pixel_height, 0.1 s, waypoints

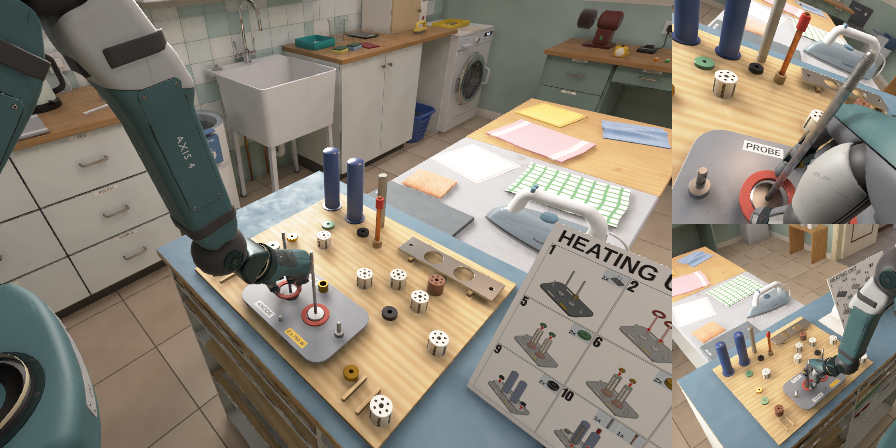R -100 535 518, -13 95 28, 91 0 41, 21, tips 15 20 124, 15 68 125, 6 45 63. Base. Camera 592, -1 60 80, 100 2 0

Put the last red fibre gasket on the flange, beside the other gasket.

R290284054500500500484t500506499i500494499m500500500
